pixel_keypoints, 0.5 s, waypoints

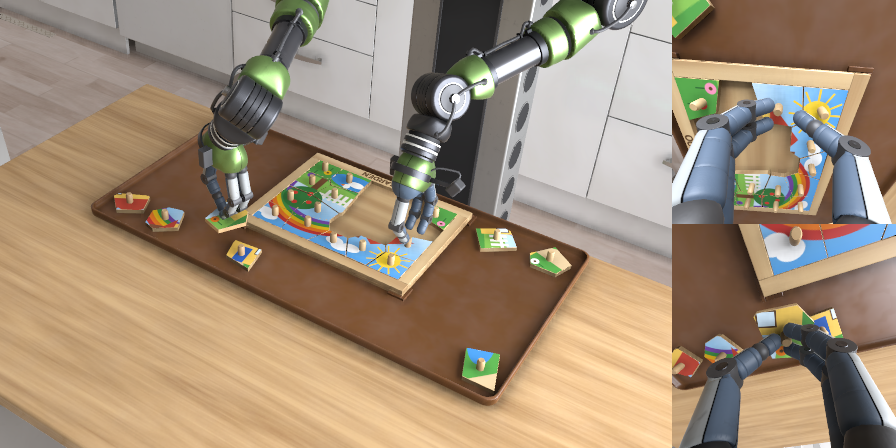R -187 -30 1481, -3 79 61, 72 44 -53, 1, tips 0 -11 145, 12 8 147, -12 6 147. L 125 9 1470, 0 78 62, -56 51 -65, 20, tips 0 19 145, 12 -18 146, -12 -18 146. Base. Camera 963, 4 -79 -61

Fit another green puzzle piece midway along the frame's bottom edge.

R484385507479471504488471512t500502500i500498499m500498499 L611475432606575434600554436t500500500i500500500m500499500 B500500500
